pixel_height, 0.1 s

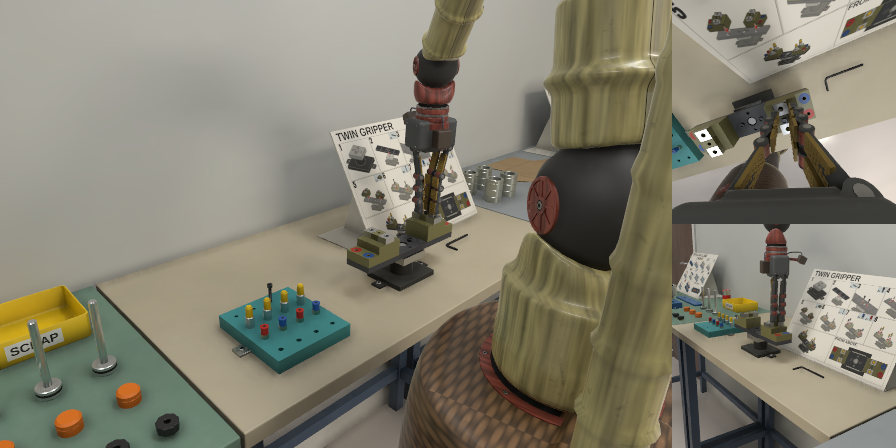R 189 365 1006, 0 100 1, 90 0 44, 16. Camera 504, 0 38 93, 100 -1 0

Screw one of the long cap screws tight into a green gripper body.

R423203139500448500500
